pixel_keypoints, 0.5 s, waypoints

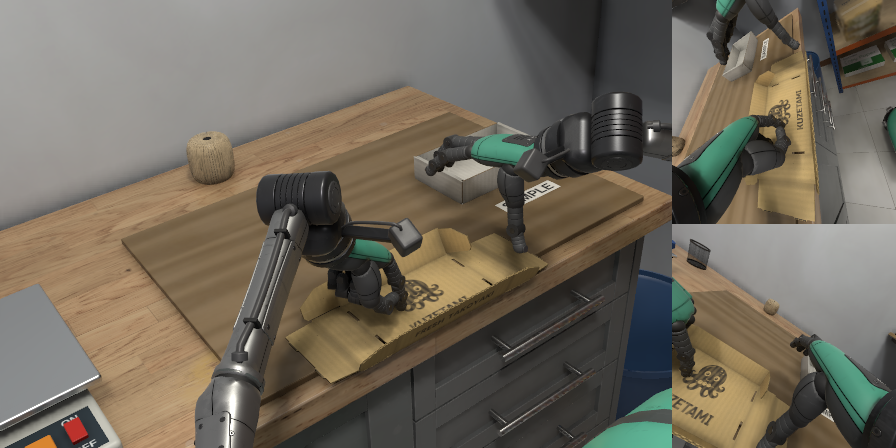R 172 -17 930, -21 71 67, -60 -64 49, 96, tips 15 -30 112, 21 124 112, 4 126 112, -12 125 110, -29 118 91. L 35 117 849, 2 91 42, -49 38 -78, 0, tips 33 -78 94, 29 -110 122, 5 -40 64, -10 -37 59, -22 -38 55. Base. Camera 583, -9 -84 -53

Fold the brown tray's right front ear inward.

R689416507687571505623483506t500500500i500499500m500498501r500499501l500502498 L531516509526665505534652505t500500500i500498499m500500500r500500500l500500500 B500500500
